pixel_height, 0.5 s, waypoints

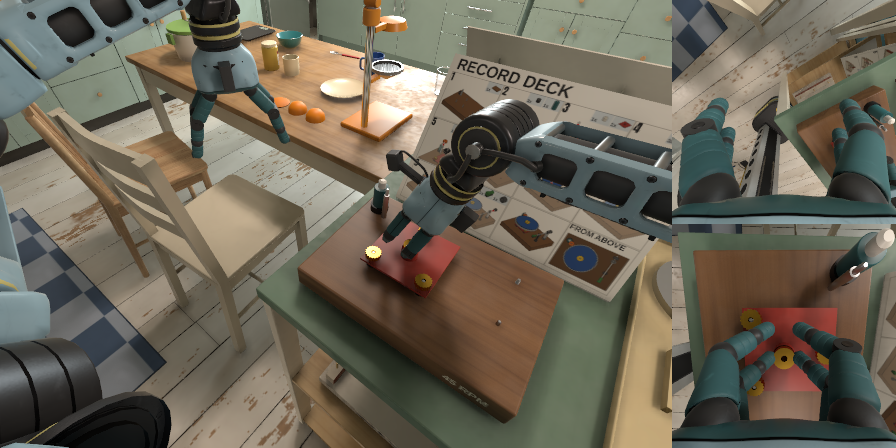R 109 395 353, -26 94 21, 61 0 79, 18, tips 19 -17 131, 19 17 131, -19 17 131, -19 -17 131. L -151 276 459, -1 100 0, 95 1 32, 112, tips 19 66 131, 19 -66 131, -19 -66 131, -19 66 131. Base. Camera 491, 0 72 70, 100 0 0

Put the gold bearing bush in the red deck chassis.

R403236096500500500526t500487500i500513500m500501496r500500495 L239135214i500500500
